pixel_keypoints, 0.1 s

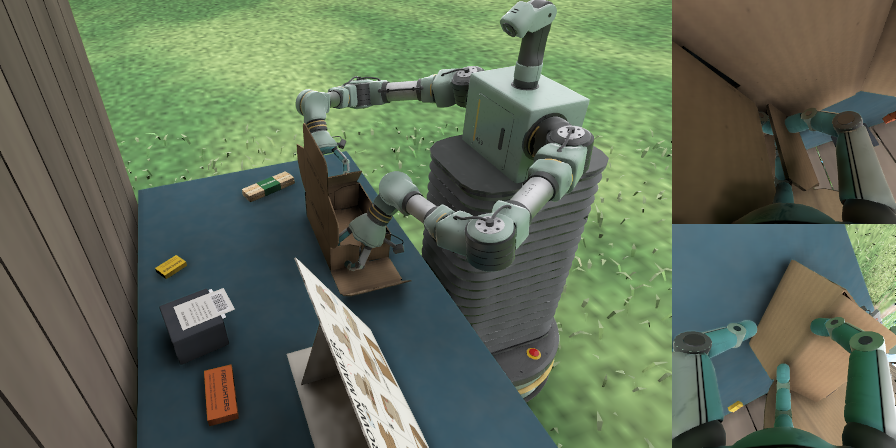R -20 -120 1416, 22 97 -5, 20 -9 -98, 69, tips 0 -42 144, 38 20 146, -37 20 146. L 22 102 1250, -51 77 39, 29 58 -76, 1, tips 0 10 131, 5 -5 130, -6 -5 130. Base. Camera 853, -3 -79 -61

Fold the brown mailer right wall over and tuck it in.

R488383463493445480500445473t500498503i502504503m497504503 L534512507510570503506559508t500483488i481513479m520513480 B500500500
